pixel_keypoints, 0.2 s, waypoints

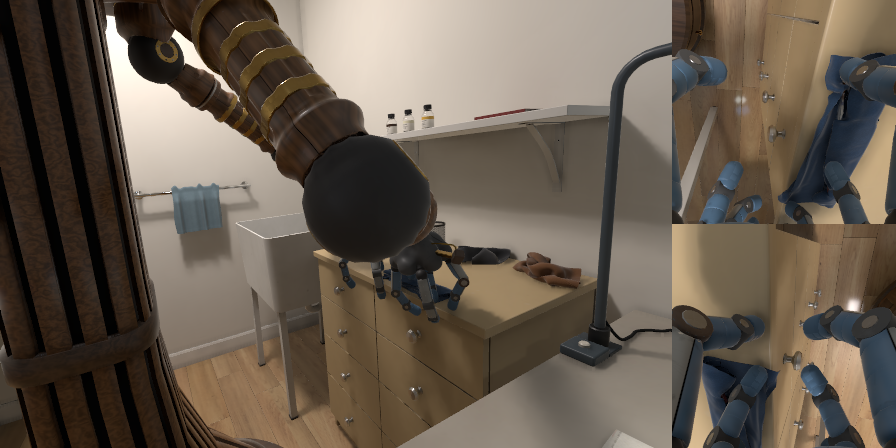R 220 184 764, 31 92 26, -92 22 32, 57, tips 0 -38 179, 38 0 178, 0 39 179, -38 0 178. L 121 146 914, 21 94 27, 11 -29 95, 138, tips 0 79 179, 79 0 179, 0 -79 179, -80 0 179. Base. Camera 494, -7 -98 -18

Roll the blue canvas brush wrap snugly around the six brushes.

R583551502615618499577626501t500500500i501500501m500500500r498503502 L531515511540558514538599509t500500500i500500500m500500500r500500500
